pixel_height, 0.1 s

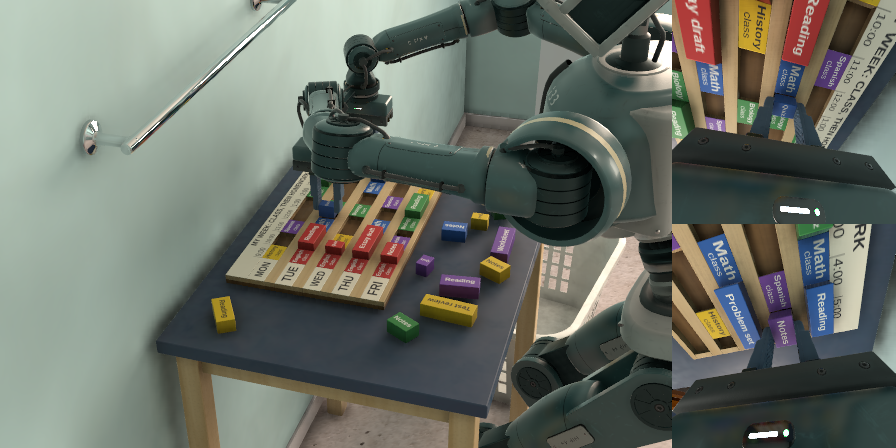R 24 939 1795, 1 100 0, -95 1 33, 29. L -46 939 1595, 0 100 0, -95 0 32, 29. Base. Camera 983, -2 52 85, 100 3 0

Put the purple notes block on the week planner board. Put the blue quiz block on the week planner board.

R363155036500500500488 L327206036500500500488
